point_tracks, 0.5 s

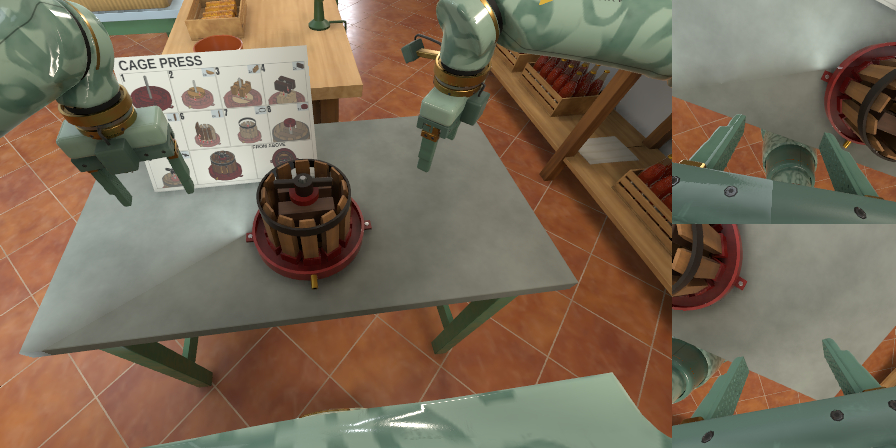R 174 -131 521, 7 52 85, 61 -70 38, 80. L -271 -51 461, -1 59 81, 96 -23 17, 80. Base. Camera 592, 0 -58 -82
0: (455.8, 82.4, 0.419)
1: (422.1, 164.6, 0.503)
2: (450.4, 129.2, 0.540)
10: (108.5, 121.1, 0.364)
11: (190.1, 182.5, 0.470)
12: (120.1, 196.3, 0.453)
base: (0.000, 0.000, 0.000)

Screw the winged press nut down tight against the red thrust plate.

done
